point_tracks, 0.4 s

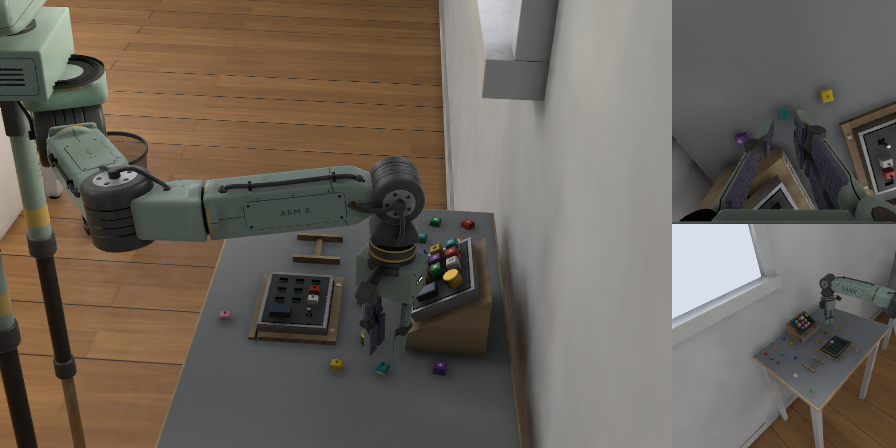R 72 166 1345, -2 85 52, -87 -27 41, 26. Base. Camera 1694, 2 -85 -52
0: (390.1, 270.0, 1.282)
1: (400.4, 345.1, 1.336)
2: (371.5, 334.7, 1.355)
base: (0.000, 0.000, 0.000)

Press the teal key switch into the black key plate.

0: (389.9, 270.3, 1.284)
1: (400.5, 345.5, 1.337)
2: (371.6, 335.2, 1.356)
